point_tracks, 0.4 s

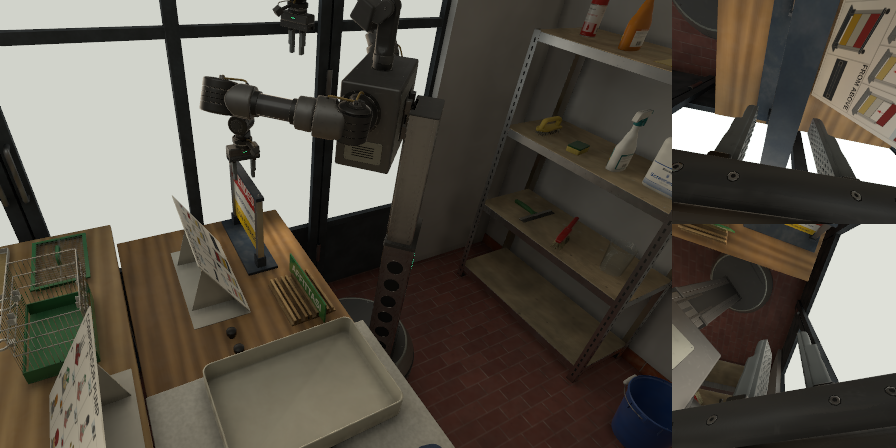R -137 -607 1535, -8 81 59, -85 -36 39, 29. L -340 -181 1631, -7 81 58, -88 22 -41, 55. Base. Camera 1165, 7 -81 -59
0: (296.6, 11.7, 1.465)
1: (301.6, 50.6, 1.525)
2: (290.1, 47.6, 1.545)
10: (241.7, 144.6, 1.561)
11: (233.3, 175.8, 1.615)
12: (253.0, 172.4, 1.646)
base: (0.000, 0.000, 0.000)

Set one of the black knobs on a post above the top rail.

10: (241.2, 139.2, 1.548)
11: (232.8, 170.9, 1.603)
12: (252.7, 167.6, 1.634)
